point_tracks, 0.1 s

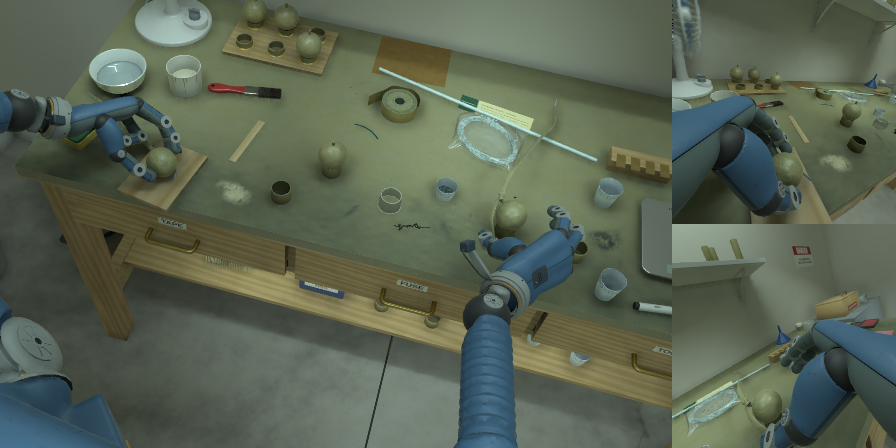R 386 9 1434, -2 -34 94, 97 -24 -7, 121, tips 27 1 198, 42 148 200, 11 148 200, -18 64 106. L -399 -148 1555, 57 66 48, -45 74 -49, 60, tips 27 -28 198, 42 -114 199, 11 -115 200, -19 -68 90. Camera 1246, 7 -59 -80
0: (537.5, 249.0, 1.321)
1: (487.1, 235.6, 1.439)
2: (553.9, 219.0, 1.430)
3: (0.027, 0.001, 0.198)
4: (0.042, 0.148, 0.200)
5: (0.011, 0.148, 0.200)
6: (-0.018, 0.064, 0.106)
10: (120.0, 118.2, 1.498)
11: (148.0, 169.8, 1.536)
12: (168.5, 145.2, 1.575)
13: (0.027, -0.028, 0.198)
14: (0.042, -0.114, 0.199)
15: (0.011, -0.115, 0.200)
16: (-0.019, -0.068, 0.090)

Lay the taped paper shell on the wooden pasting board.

0: (537.5, 249.1, 1.322)
1: (487.0, 235.8, 1.439)
2: (553.9, 219.2, 1.430)
4: (0.042, 0.149, 0.200)
5: (0.011, 0.149, 0.200)
10: (120.5, 120.1, 1.503)
11: (150.3, 169.2, 1.544)
12: (167.0, 149.1, 1.576)
13: (0.029, -0.040, 0.196)
14: (0.041, -0.109, 0.199)
15: (0.011, -0.110, 0.198)
16: (-0.019, -0.069, 0.090)
